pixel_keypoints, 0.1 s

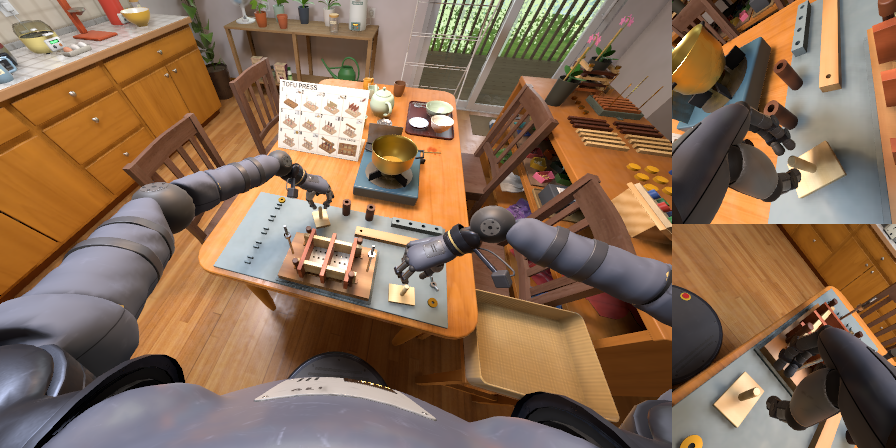R 202 136 580, 0 59 81, -100 8 -6, 30, tips 14 24 124, 24 70 125, 7 69 125, -10 40 66, -22 40 59. L -58 -67 802, -1 59 80, -96 21 -16, 22, tips 15 -28 124, 24 -64 126, 7 -66 125, -10 -40 66, -22 -39 59. Base. Camera 700, 0 -59 -81

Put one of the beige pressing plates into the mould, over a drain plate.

R592544500587575501565578500t500500500m500500500r500500500l500500500 L481437514479475513488473511t500496500i500506500m500504500r500500500l500500500
